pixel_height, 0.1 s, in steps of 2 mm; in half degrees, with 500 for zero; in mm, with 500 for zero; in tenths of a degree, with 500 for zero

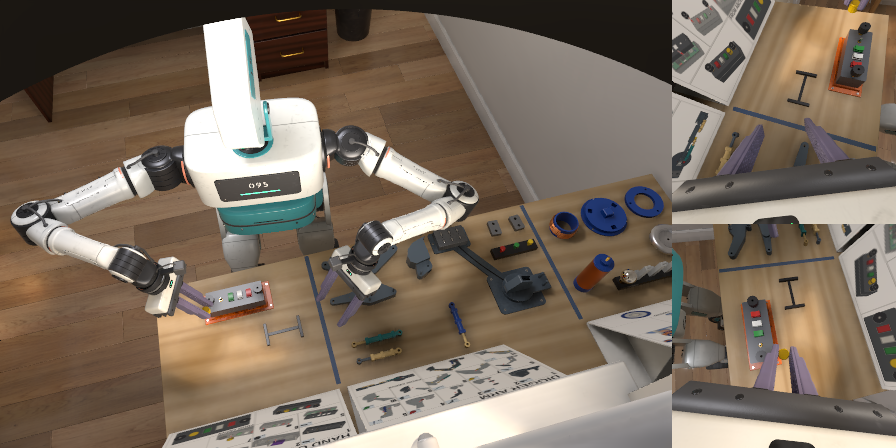R -344 1192 455, 42 91 -4, -8 -1 -100, 20. L -29 1211 461, -39 87 -31, -62 0 78, 75. Base. Camera 2062, -1 86 51, 100 2 0

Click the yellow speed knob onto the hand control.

R209299433500482500480 B500500500
